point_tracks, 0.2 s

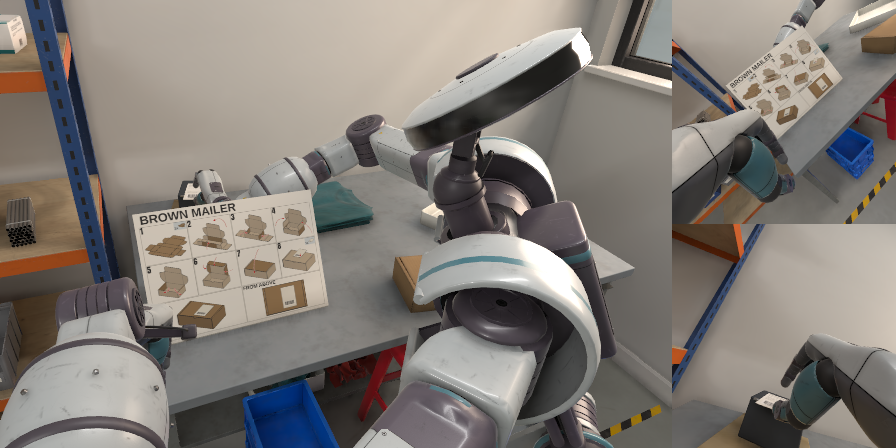R -428 -99 1466, -54 12 83, -6 -99 11, 13, tips 21 35 153, 23 81 155, 8 54 93. L -294 244 795, -5 86 51, 16 51 -85, 9, tips 21 -37 154, 23 -79 155, 9 -54 93. Base. Camera 800, 6 -86 -51
0: (208.6, 183.5, 1.366)
1: (196.6, 196.2, 1.465)
2: (196.3, 185.7, 1.468)
3: (0.021, 0.035, 0.153)
4: (0.023, 0.081, 0.155)
5: (0.008, 0.054, 0.093)
10: (149.0, 313.9, 0.734)
11: (158.2, 375.4, 0.783)
12: (160.9, 362.1, 0.807)
13: (0.021, -0.037, 0.154)
14: (0.023, -0.079, 0.155)
15: (0.009, -0.054, 0.093)
base: (0.000, 0.000, 0.000)

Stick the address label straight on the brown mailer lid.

0: (209.6, 192.6, 1.384)
1: (197.1, 203.2, 1.483)
2: (197.0, 192.7, 1.485)
3: (0.021, 0.034, 0.153)
4: (0.023, 0.082, 0.154)
5: (0.008, 0.054, 0.092)
10: (149.0, 314.0, 0.734)
11: (158.3, 375.5, 0.782)
12: (161.0, 362.0, 0.807)
13: (0.022, -0.038, 0.153)
